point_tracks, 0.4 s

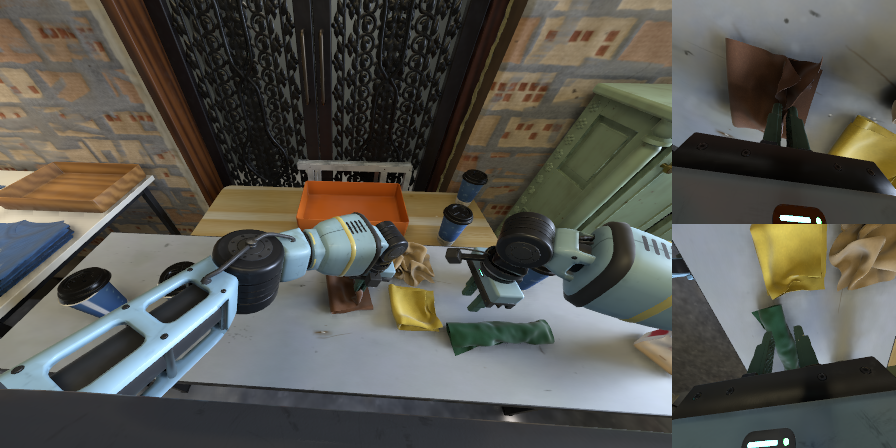R 310 173 514, 0 71 71, 7 -70 71, 28. L 70 184 656, -24 70 68, 97 13 20, 8. Base. Head 3 45. Camera 629, 0 -71 -71
0: (496.7, 268.7, 0.429)
1: (474.1, 308.3, 0.497)
2: (466.5, 288.6, 0.531)
10: (373.2, 262.0, 0.575)
11: (363.4, 286.1, 0.659)
12: (354.2, 285.4, 0.654)
base: (0.000, 0.000, 0.000)
head: (0.054, 0.786)

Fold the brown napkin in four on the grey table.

0: (496.7, 268.6, 0.429)
1: (474.0, 308.3, 0.497)
2: (466.5, 288.6, 0.531)
10: (372.4, 263.9, 0.581)
11: (363.6, 287.5, 0.665)
12: (354.8, 286.9, 0.660)
